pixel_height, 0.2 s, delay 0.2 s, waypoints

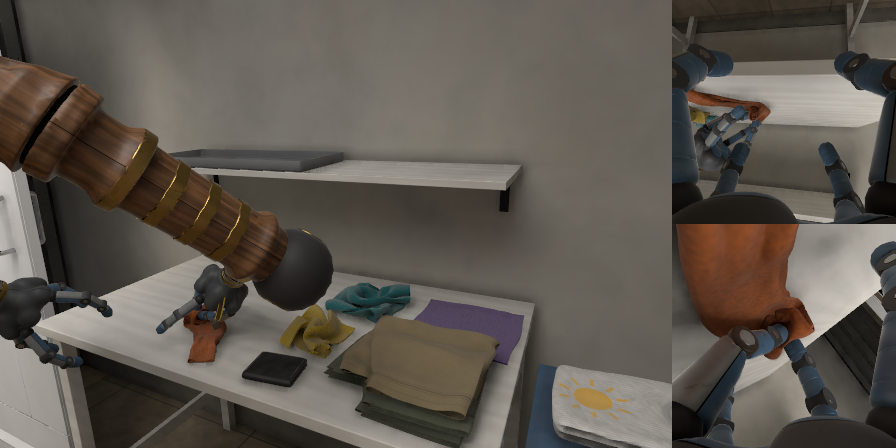R -364 500 1072, -60 67 44, -53 -74 41, 1, tips 0 -8 180, 115 0 177, 0 13 181, -116 0 177. L -597 467 921, 45 71 54, -84 54 0, 140, tips 0 80 179, 80 0 179, 0 -80 179, -80 0 179. Base. Camera 545, -1 25 97, 100 3 0

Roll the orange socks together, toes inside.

R201311044502506500499t500515491i501500500m500478486r500500500 L077329077500501500500t500499500i500500500m500500500r500500500 B500500500
